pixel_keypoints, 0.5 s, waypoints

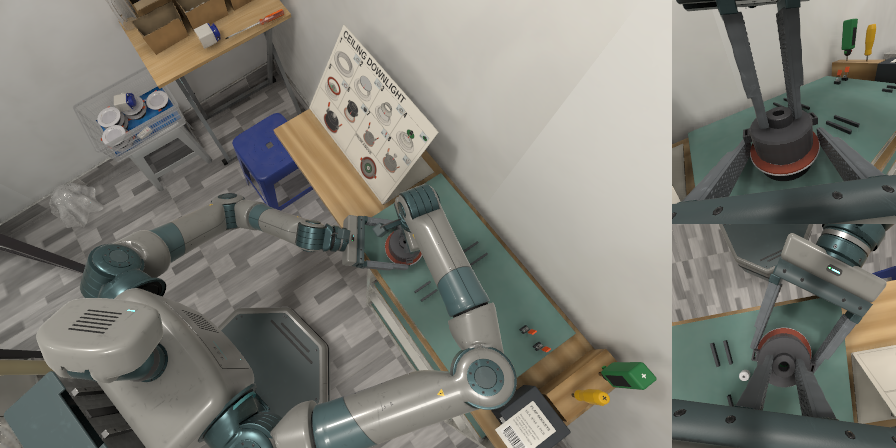R 185 45 1074, 6 33 94, -24 -91 33, 35. L 183 62 1121, 96 12 24, -4 94 -33, 104. Base. Camera 1141, -6 -33 -94

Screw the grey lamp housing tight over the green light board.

R574502500562533505576516495 L524525500565563501565502498 B500500500
